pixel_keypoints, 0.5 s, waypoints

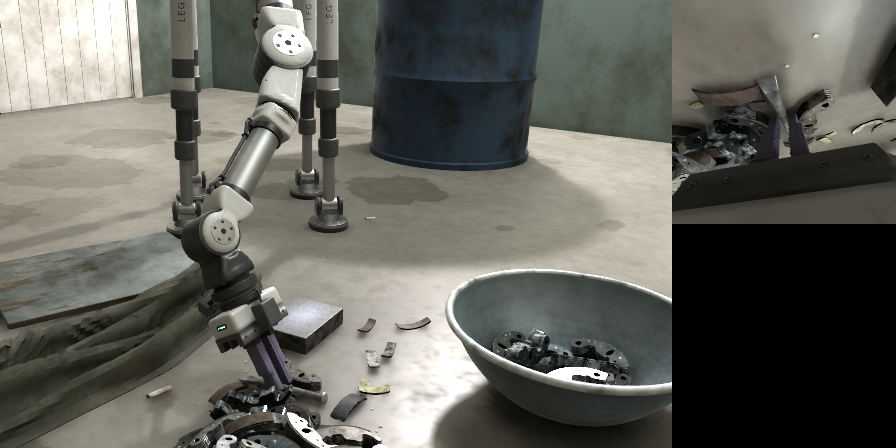R -82 221 958, 42 91 5, 47 -26 84, 13. Camera 533, 2 -95 -32

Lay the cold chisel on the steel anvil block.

R406615500437733505446723494
